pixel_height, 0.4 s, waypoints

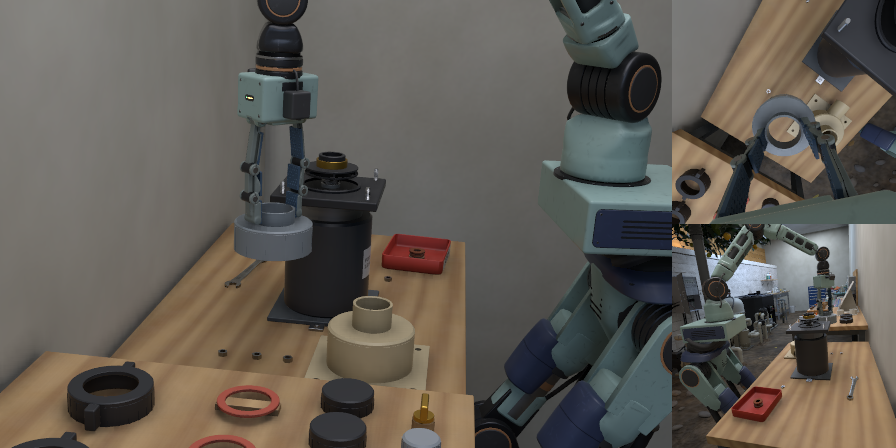R -72 329 1193, -1 100 0, 74 1 67, 58. Camera 571, 1 28 96, 100 -4 0

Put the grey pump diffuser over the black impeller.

R305125335501474499490
